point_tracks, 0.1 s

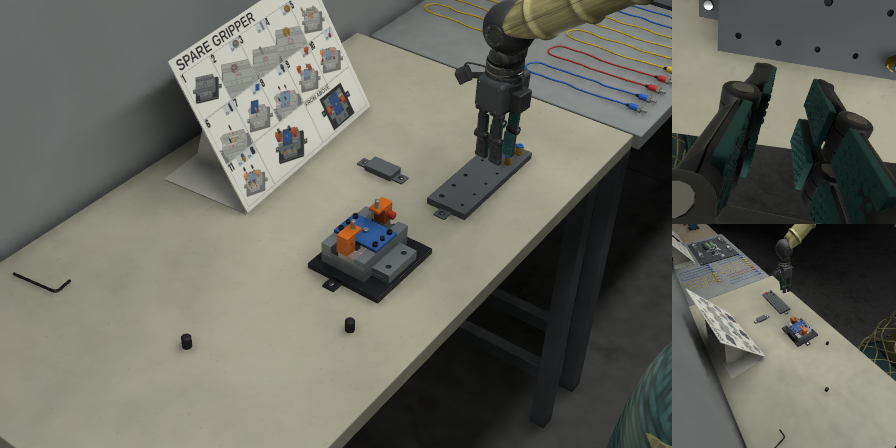R 278 -135 1823, -1 78 63, 71 -44 55, 24. Base. Camera 1164, 0 -78 -63
0: (502.2, 85.8, 1.748)
1: (487.1, 150.4, 1.811)
2: (502.8, 140.3, 1.835)
base: (0.000, 0.000, 0.000)

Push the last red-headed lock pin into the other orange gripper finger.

0: (500.4, 84.4, 1.756)
1: (485.8, 149.6, 1.817)
2: (501.7, 138.0, 1.845)
